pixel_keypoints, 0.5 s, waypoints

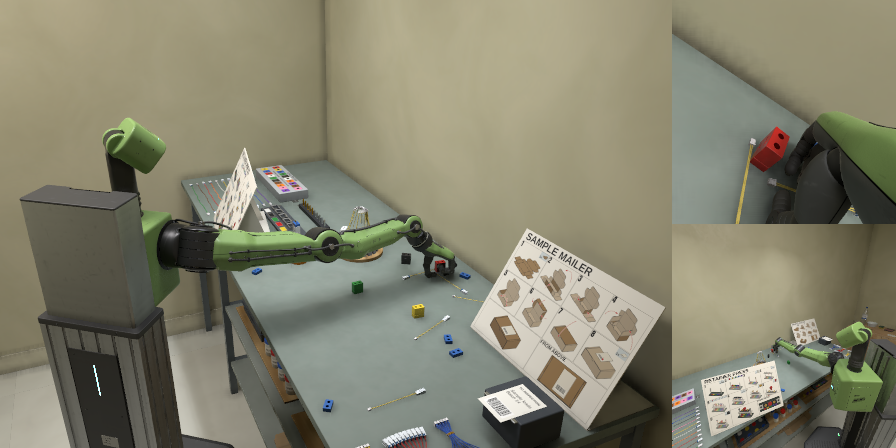R 324 168 1872, 7 93 35, 97 -15 19, 10, tips 18 30 106, 18 65 107, 6 44 74, -10 40 66. Base. Camera 913, -1 -91 -41

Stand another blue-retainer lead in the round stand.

R602526500600579501606577500t500505501i501491501m500500500r500500500 B500500500
